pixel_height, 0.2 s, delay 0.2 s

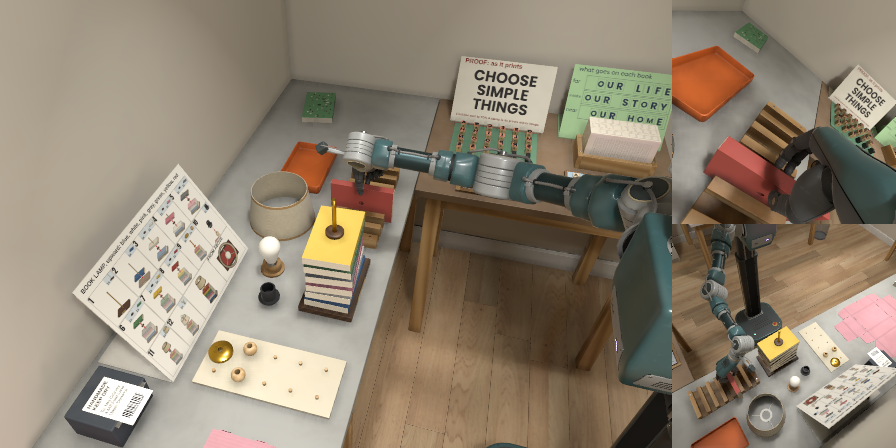R 60 936 1131, -1 100 0, 29 0 96, 26, tips 15 26 124, 23 67 125, 6 68 125, -10 40 66, -22 39 59. Base. Camera 1054, -1 69 72, 100 1 0

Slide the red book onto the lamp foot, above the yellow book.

R361185116500500500499t501500499i500500500m500500500r500500500l500500500 B500500500
